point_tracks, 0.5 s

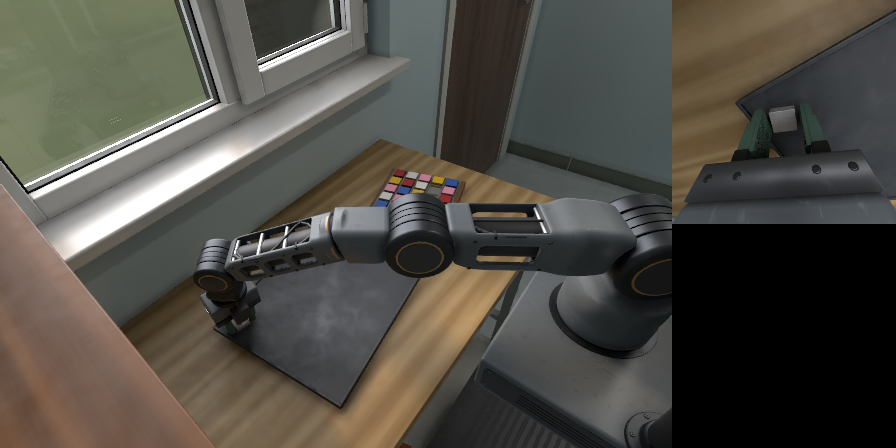R -202 194 801, -1 65 76, 78 -47 41, 37. Base. Camera 689, -9 -74 -67
0: (225.5, 285.9, 0.710)
1: (225.3, 324.4, 0.789)
2: (249.6, 308.7, 0.813)
base: (0.000, 0.000, 0.000)

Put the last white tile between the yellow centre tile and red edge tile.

0: (225.3, 285.8, 0.710)
1: (227.9, 322.4, 0.792)
2: (246.9, 310.4, 0.810)
base: (0.000, 0.000, -0.001)
